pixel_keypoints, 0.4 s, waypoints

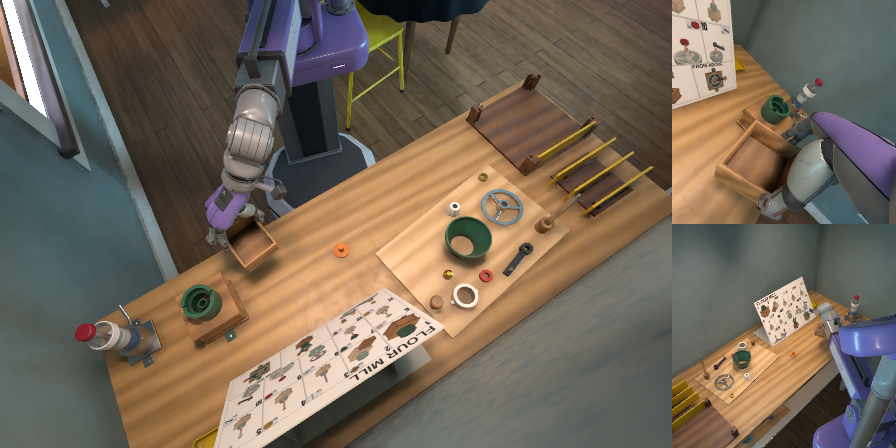R -207 18 746, 8 41 91, -75 62 -21, 79, tips 15 0 123, 24 94 122, 6 94 123, -8 29 64, -17 31 56. Base. Camera 843, -8 -42 -91

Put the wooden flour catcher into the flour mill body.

R332478512375496511343531514t502547491i498469500m501478498r500500499l501500501 B500500500
